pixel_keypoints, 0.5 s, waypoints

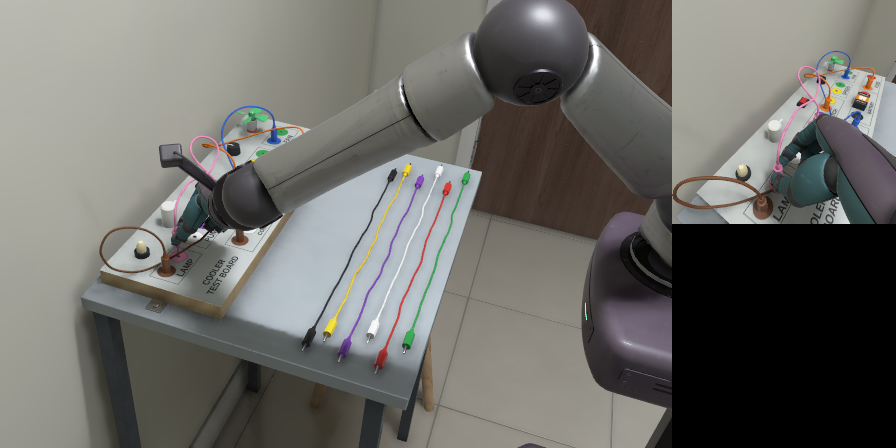R -224 13 1012, -61 60 52, 7 -61 79, 0, tips 15 36 124, 16 59 125, 7 45 64, -10 43 58, -22 41 53. Base. Camera 1534, 7 -79 -61

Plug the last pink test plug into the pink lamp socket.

R389441500343522503346512500t501506498i501493498m500500500r500500500l500500500 B500500500
